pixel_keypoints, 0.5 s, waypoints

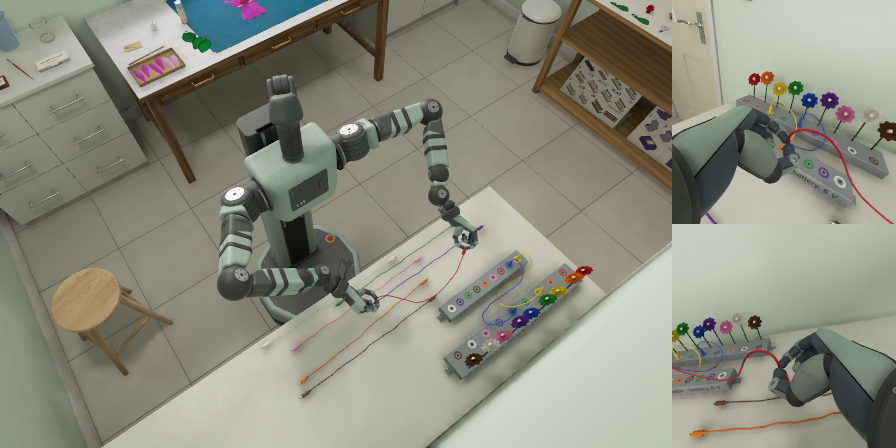R 132 240 1474, 85 5 52, 26 82 -50, 0, tips 15 30 91, 16 45 92, 6 37 57, -9 35 50. L 428 87 1558, -7 100 0, -100 -7 6, 0, tips 14 -30 91, 16 -45 92, 6 -37 56, -8 -35 50. Base. Camera 1570, -3 -50 -86

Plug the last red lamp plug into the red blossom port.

R510614500540605502543618499t501504498i501497498m500500501r500500500 L630484501624537501630538501t501496498i500503498m500500500r500500500 B516621499
